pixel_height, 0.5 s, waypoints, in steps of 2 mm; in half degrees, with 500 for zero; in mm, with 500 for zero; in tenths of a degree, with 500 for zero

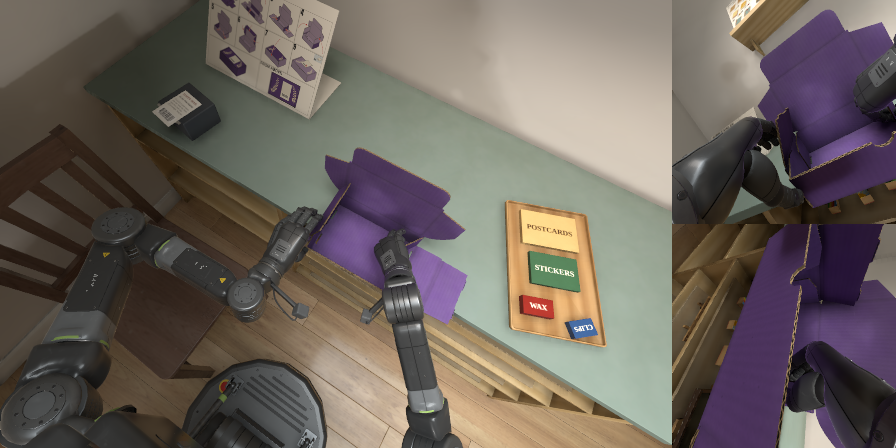R 199 774 268, 54 74 39, -55 -3 83, 0, tips 14 41 123, 21 55 125, 3 52 124, -12 66 121, -31 79 111. L -23 716 290, 36 75 55, -31 66 -68, 77, tips 13 -1 124, 21 -93 125, 4 -92 125, -12 -93 122, -27 -90 109. Base. Camera 1602, 5 91 40, 100 -5 0

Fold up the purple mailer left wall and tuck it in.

R397252409499500501500t505520491i500494498m502489494r500500500l500500500 L319228444497499510499t503498500i503499500m500500500r500500500l500497499 B500500500
